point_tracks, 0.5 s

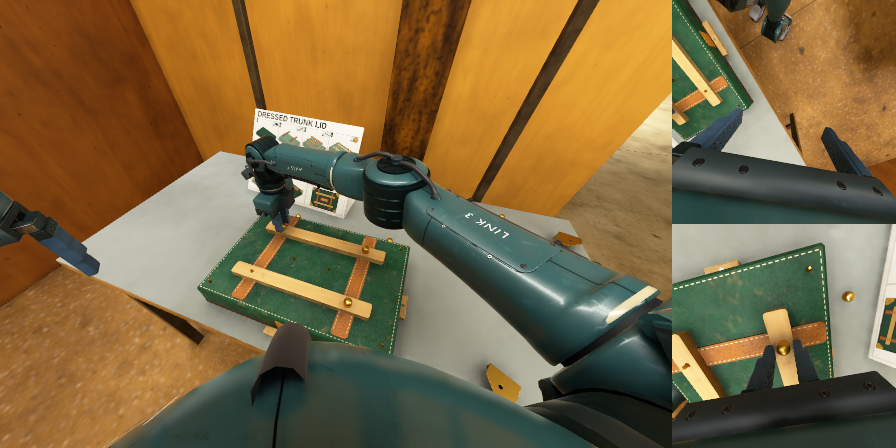R -149 -1 621, 1 71 71, 34 -67 66, 26. L -375 74 270, 0 70 71, -87 35 -35, 110. Base. Head -10 45. Camera 547, 0 -71 -71
0: (272.3, 187.0, 0.536)
1: (277.2, 228.2, 0.606)
2: (285.4, 217.1, 0.636)
10: (-119.7, 210.8, 0.184)
11: (-55.7, 310.9, 0.247)
12: (91.4, 262.4, 0.292)
base: (0.000, 0.000, 0.000)
head: (-0.174, 0.787)

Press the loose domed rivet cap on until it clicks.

0: (271.7, 183.3, 0.532)
1: (279.1, 222.3, 0.609)
2: (282.7, 217.6, 0.622)
10: (-119.3, 210.9, 0.184)
11: (-55.4, 311.0, 0.247)
12: (91.7, 262.4, 0.293)
head: (-0.173, 0.785)
